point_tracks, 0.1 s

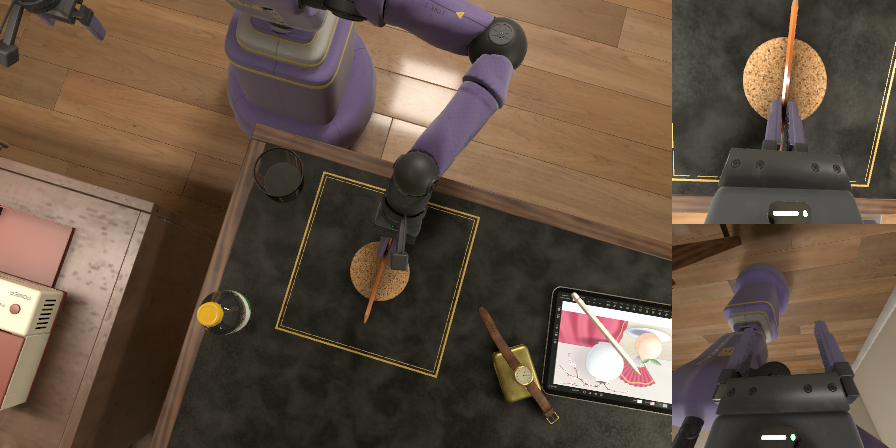R -387 -295 834, 0 12 99, -96 -29 4, 68. L 84 45 941, -17 66 74, -96 -29 4, 6. Camera 961, 0 -13 -99
0: (28.7, -21.9, 0.715)
1: (100.6, 31.3, 0.832)
2: (44.4, 15.1, 0.836)
10: (404.2, 200.7, 0.853)
11: (378.0, 247.9, 0.941)
12: (393.0, 252.4, 0.940)

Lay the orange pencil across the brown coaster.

0: (28.6, -21.9, 0.715)
1: (100.6, 31.4, 0.832)
2: (44.5, 15.2, 0.836)
10: (403.6, 201.1, 0.853)
11: (370.3, 246.0, 0.942)
12: (399.7, 254.9, 0.940)
